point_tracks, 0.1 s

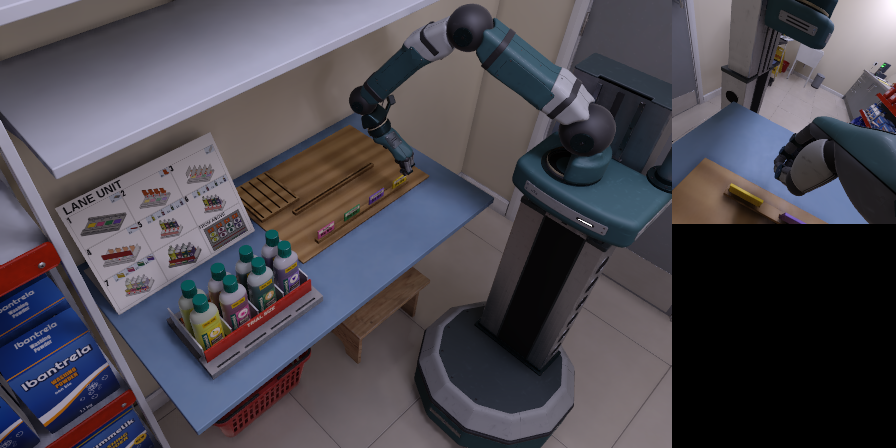R 191 -165 1598, 17 49 86, 63 61 -48, 0, tips 16 47 119, 20 55 122, 4 56 122. Base. Camera 2022, 1 -69 -72
0: (398.5, 139.6, 1.495)
1: (399.2, 163.4, 1.603)
2: (404.0, 167.3, 1.593)
3: (0.016, 0.047, 0.119)
4: (0.020, 0.055, 0.122)
5: (0.004, 0.056, 0.122)
base: (0.000, 0.000, 0.000)

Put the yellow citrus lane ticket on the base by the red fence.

0: (396.2, 141.0, 1.545)
1: (395.5, 166.3, 1.650)
2: (403.8, 171.7, 1.633)
3: (0.015, 0.033, 0.124)
4: (0.021, 0.062, 0.125)
5: (0.004, 0.062, 0.125)
